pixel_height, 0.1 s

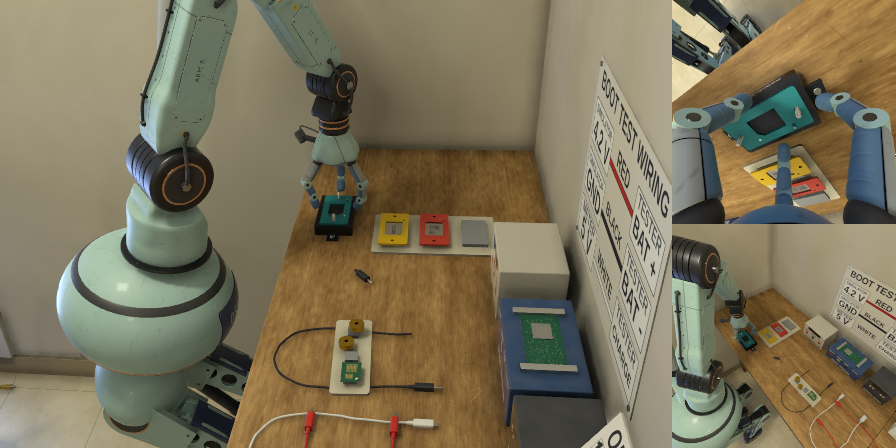R -30 772 1335, 0 100 -1, 92 0 38, 80, tips 0 -48 146, 41 24 146, -42 24 146. Camera 811, -2 53 85, 100 4 0

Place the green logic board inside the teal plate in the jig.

R337194041500500500501t500499500i500500500m500500500
